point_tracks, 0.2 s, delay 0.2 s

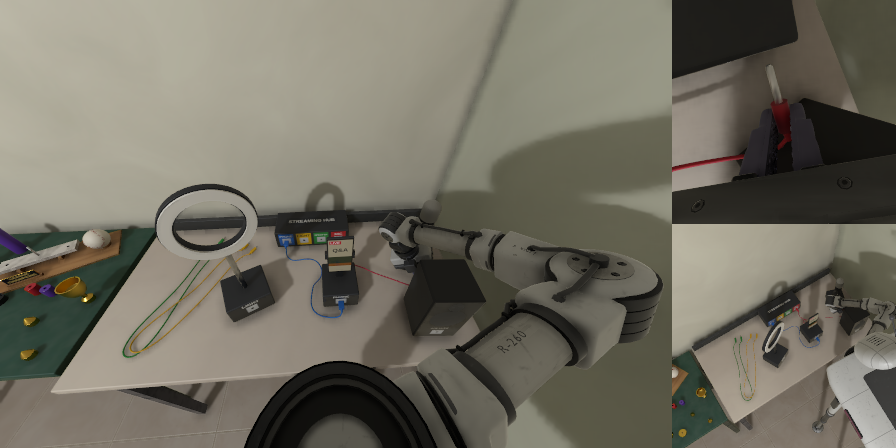R 273 160 708, 53 67 52, 81 -22 -54, 13. Base. Camera 683, 0 -72 -70
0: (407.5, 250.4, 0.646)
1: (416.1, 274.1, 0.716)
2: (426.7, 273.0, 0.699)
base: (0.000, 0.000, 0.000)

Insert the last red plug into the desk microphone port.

0: (399.2, 254.6, 0.667)
1: (410.2, 276.9, 0.735)
2: (416.3, 276.3, 0.724)
